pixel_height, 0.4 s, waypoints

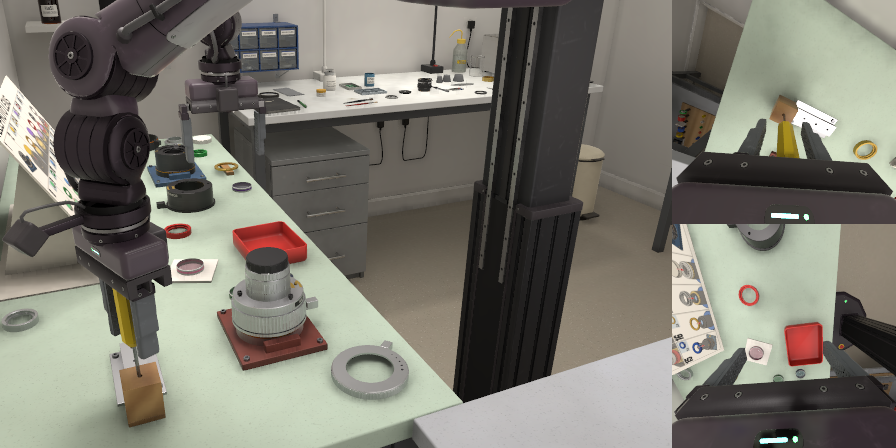R -186 296 985, 0 100 0, 91 0 41, 110. L -214 365 538, 1 100 0, -72 0 70, 50. Base. Camera 471, 0 40 92, 100 -1 0

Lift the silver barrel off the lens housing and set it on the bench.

R224150174 L161291138500500500540 B500500500
